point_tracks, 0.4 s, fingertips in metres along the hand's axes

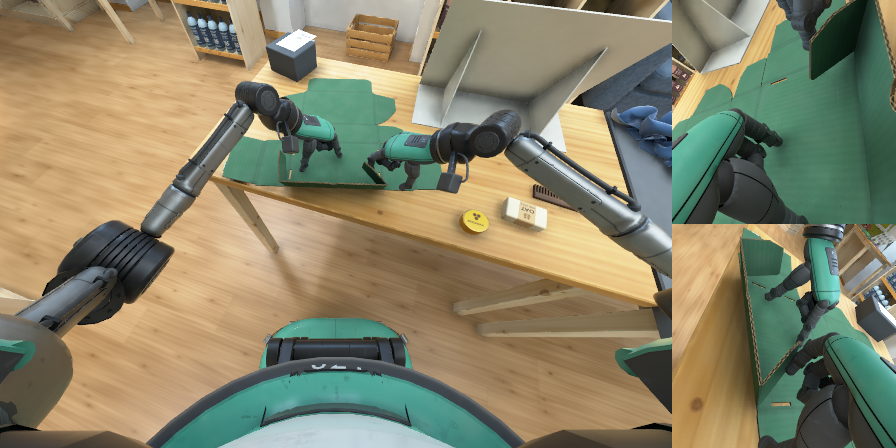R 118 -107 518, -11 37 92, -83 -54 11, 45, tips 13 6 122, 14 88 122, 6 43 74, -10 40 66, -21 39 60. L -35 -164 580, 1 43 90, -90 39 -18, 65, tips 14 9 124, 14 -97 126, 6 -45 63, -10 -42 56, -22 -42 51. Base. Head 0 50. Camera 459, 0 -45 -89
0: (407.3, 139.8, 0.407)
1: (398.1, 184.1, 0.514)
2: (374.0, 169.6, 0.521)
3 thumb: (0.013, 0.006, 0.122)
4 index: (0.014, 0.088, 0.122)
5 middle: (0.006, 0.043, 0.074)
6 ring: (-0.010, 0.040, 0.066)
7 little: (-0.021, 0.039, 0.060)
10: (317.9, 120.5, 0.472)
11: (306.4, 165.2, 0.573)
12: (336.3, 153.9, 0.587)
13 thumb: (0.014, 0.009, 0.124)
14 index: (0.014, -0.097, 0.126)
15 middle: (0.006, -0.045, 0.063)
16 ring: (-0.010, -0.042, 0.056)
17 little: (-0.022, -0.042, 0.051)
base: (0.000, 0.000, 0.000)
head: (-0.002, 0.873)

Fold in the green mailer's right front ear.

0: (391.8, 162.4, 0.407)
1: (385.3, 203.0, 0.512)
2: (363.3, 185.5, 0.523)
4 index: (0.014, 0.089, 0.122)
5 middle: (0.006, 0.044, 0.075)
6 ring: (-0.010, 0.041, 0.066)
10: (317.6, 128.4, 0.491)
11: (308.8, 169.8, 0.592)
12: (332.6, 161.0, 0.605)
13 thumb: (0.015, -0.005, 0.127)
14 index: (0.015, -0.089, 0.128)
16 ring: (-0.011, -0.042, 0.056)
head: (0.001, 0.873)
